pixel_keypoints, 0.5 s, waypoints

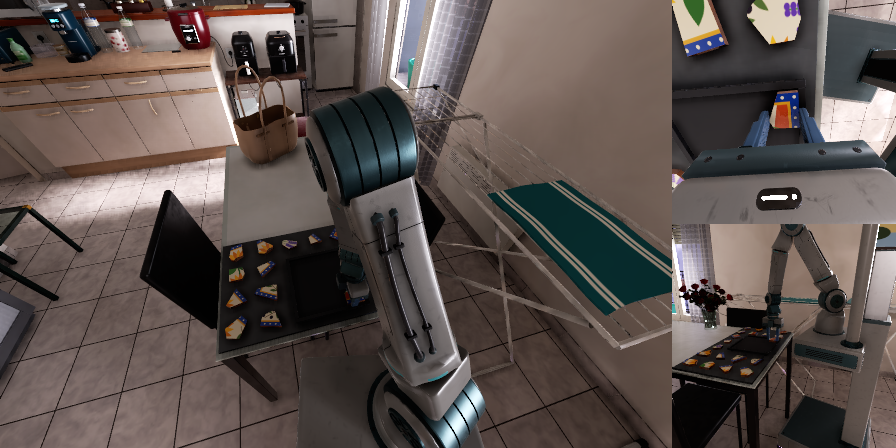R 47 210 748, 0 68 74, 26 71 -65, 42. Base. Camera 1490, 0 -68 -74

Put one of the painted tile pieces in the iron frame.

R517573504511588510519622497 B500500500
